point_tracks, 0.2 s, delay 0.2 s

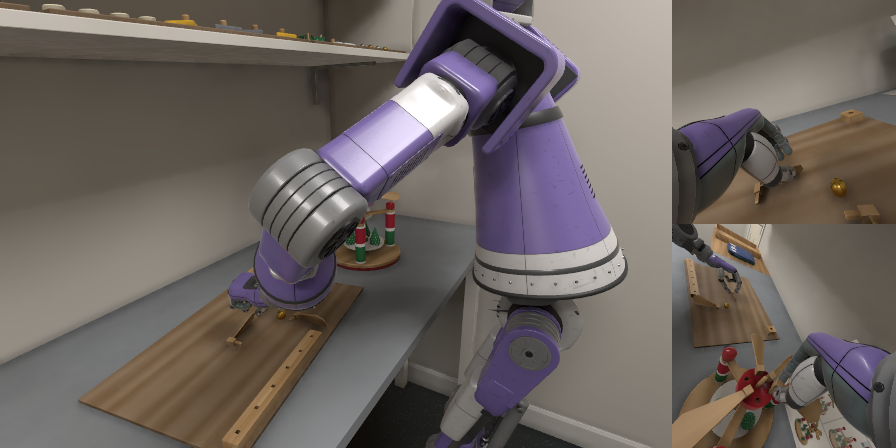R 68 -122 1175, 6 95 31, -95 15 -28, 1, tips 16 35 124, 16 57 125, 6 45 63, -10 43 56. L -178 178 835, -16 67 72, 88 43 -20, 16, tips 15 -31 124, 23 -62 125, 6 -62 126, -10 -40 66. Base. Camera 501, -4 -94 -33
0: (356.0, 141.9, 1.138)
1: (361.0, 181.9, 1.178)
2: (354.5, 182.8, 1.172)
3: (0.016, 0.035, 0.124)
4: (0.016, 0.057, 0.125)
5: (0.006, 0.045, 0.063)
6: (-0.010, 0.043, 0.056)
10: (252.0, 273.7, 0.749)
11: (258.6, 310.4, 0.832)
12: (244.4, 302.4, 0.839)
13: (0.015, -0.031, 0.124)
14: (0.023, -0.062, 0.125)
15: (0.006, -0.062, 0.126)
16: (-0.010, -0.040, 0.066)
base: (0.000, 0.000, 0.000)

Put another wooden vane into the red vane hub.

0: (358.4, 144.2, 1.141)
1: (361.7, 184.3, 1.181)
2: (355.5, 184.9, 1.175)
3: (0.018, 0.046, 0.121)
4: (0.018, 0.047, 0.122)
5: (0.006, 0.044, 0.064)
10: (252.1, 273.6, 0.749)
11: (258.7, 310.3, 0.832)
12: (244.6, 302.3, 0.839)
14: (0.023, -0.063, 0.125)
